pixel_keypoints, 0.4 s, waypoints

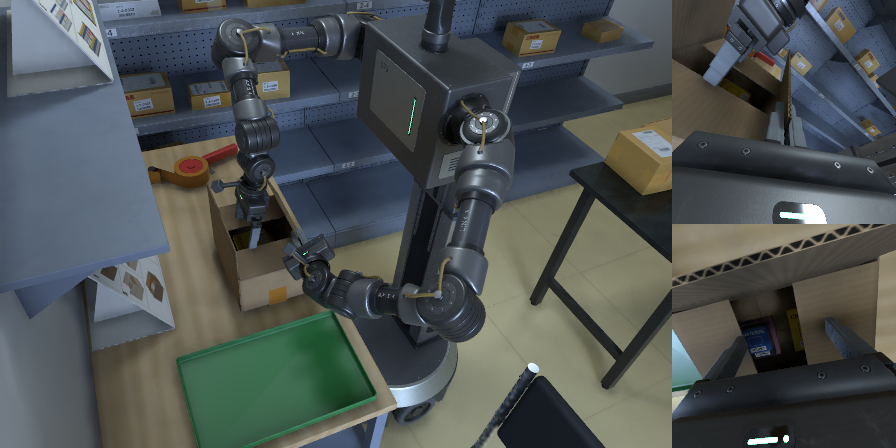R -235 12 1401, -22 75 62, -40 -65 65, 109. L -96 26 1329, -34 -54 77, 85 -53 0, 3. Base. Camera 1123, 6 -73 -68

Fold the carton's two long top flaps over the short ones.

R415449497417530494402479499 L462574507453523503450530507 B500500500
